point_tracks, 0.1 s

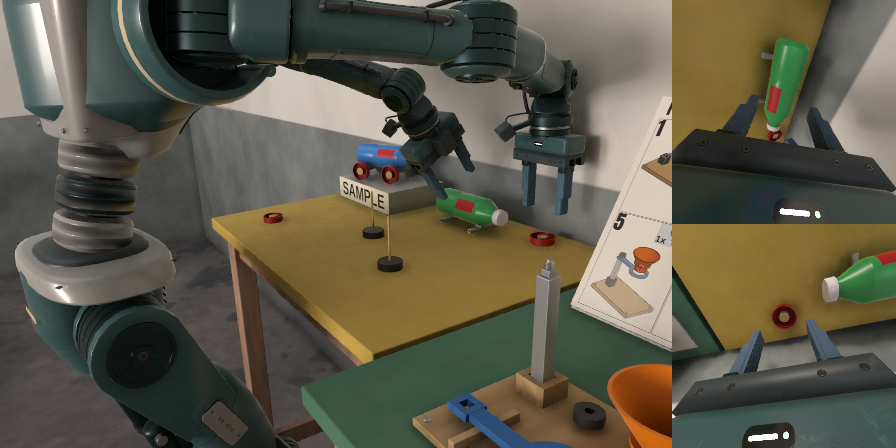R 364 -36 950, 6 95 30, -48 -24 85, 60. L 226 -85 1040, 53 69 49, 70 -68 20, 69. Base. Camera 353, -6 -95 -31
0: (548.1, 133.2, 0.913)
1: (562.9, 207.1, 0.916)
2: (526.0, 197.5, 0.984)
10: (425.2, 129.5, 0.981)
11: (468.6, 162.9, 1.049)
12: (438.2, 193.8, 1.031)
base: (0.000, 0.000, 0.000)

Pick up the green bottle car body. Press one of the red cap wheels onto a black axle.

0: (547.6, 133.1, 0.914)
1: (562.3, 207.0, 0.917)
2: (525.6, 197.3, 0.984)
10: (425.1, 129.3, 0.982)
11: (468.5, 162.7, 1.050)
12: (438.1, 193.6, 1.032)
